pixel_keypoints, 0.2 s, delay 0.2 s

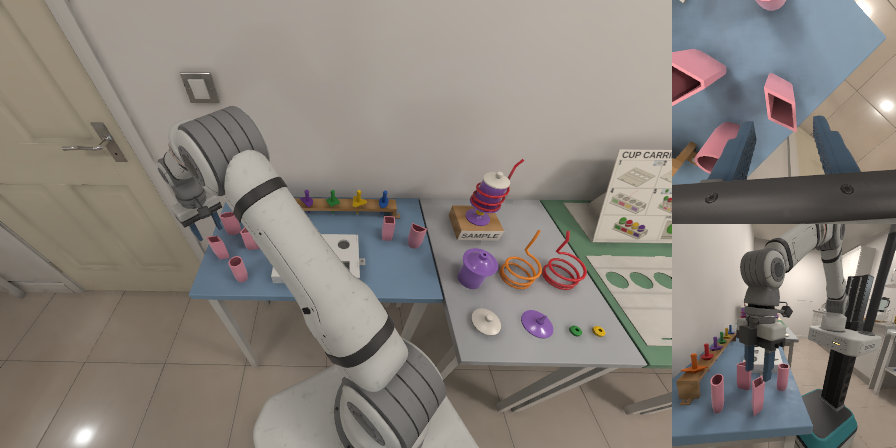R -373 19 858, 0 67 74, -71 52 -47, 51. Base. Head -25 48. Camera 768, 0 -68 -74

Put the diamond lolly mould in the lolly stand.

R365480539 B500500500 E501500
